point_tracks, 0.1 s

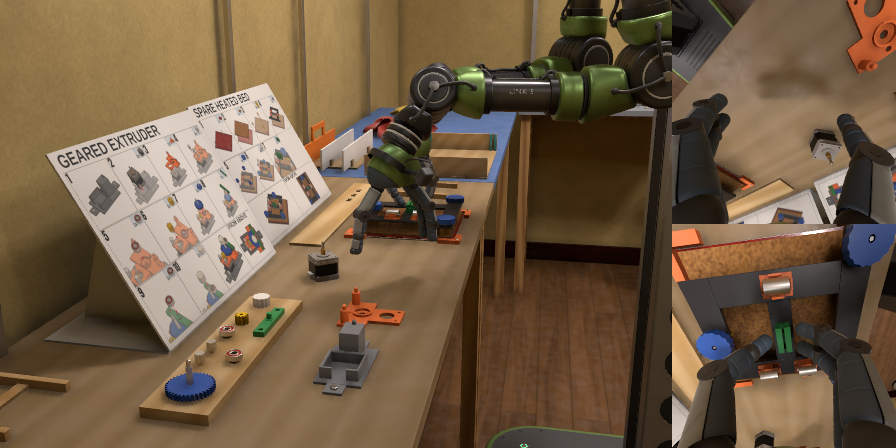R 152 -48 1547, 7 96 27, 96 1 -30, 25, tips 0 -22 145, 12 21 147, -12 21 146. L 93 22 1228, 2 96 28, -87 16 -47, 122, tips 0 70 146, 12 -69 147, -12 -69 147. Base. Camera 444, -2 -96 -28
0: (407.0, 140.6, 1.515)
1: (398.9, 199.1, 1.553)
2: (420.9, 199.1, 1.540)
3: (0.000, -0.022, 0.145)
4: (0.012, 0.021, 0.147)
5: (-0.012, 0.021, 0.146)
10: (392.7, 163.7, 1.195)
11: (355.1, 244.1, 1.195)
12: (428.0, 229.6, 1.262)
13: (0.000, 0.070, 0.146)
14: (0.012, -0.069, 0.147)
15: (-0.012, -0.069, 0.147)
base: (0.000, 0.000, 0.000)

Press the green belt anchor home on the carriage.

0: (409.4, 132.2, 1.509)
1: (402.4, 191.3, 1.547)
2: (424.5, 190.8, 1.533)
5: (-0.012, 0.020, 0.146)
10: (392.8, 163.7, 1.195)
11: (355.2, 244.2, 1.195)
12: (428.1, 229.7, 1.262)
